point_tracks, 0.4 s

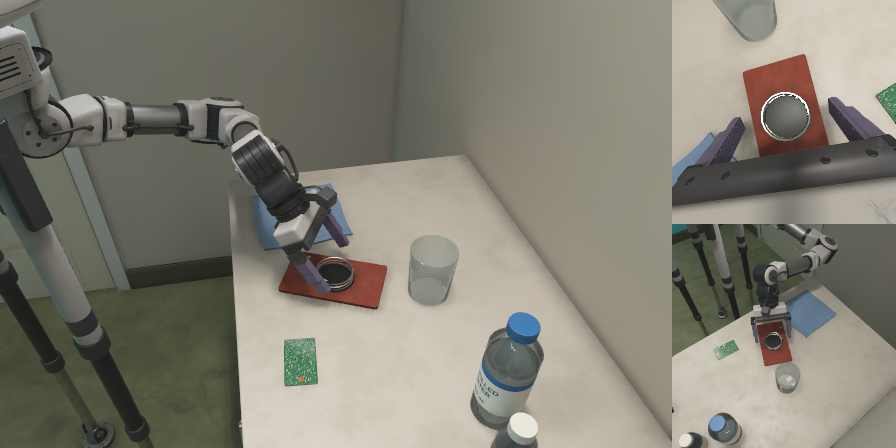R -6 67 906, 51 74 43, -28 62 -73, 110. Camera 678, 0 -77 -64
0: (293.5, 209.9, 0.855)
1: (341.3, 237.8, 0.954)
2: (320.2, 288.0, 0.859)

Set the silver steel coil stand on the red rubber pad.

0: (268.4, 162.5, 0.808)
1: (321.4, 197.0, 0.907)
2: (296.8, 245.4, 0.812)
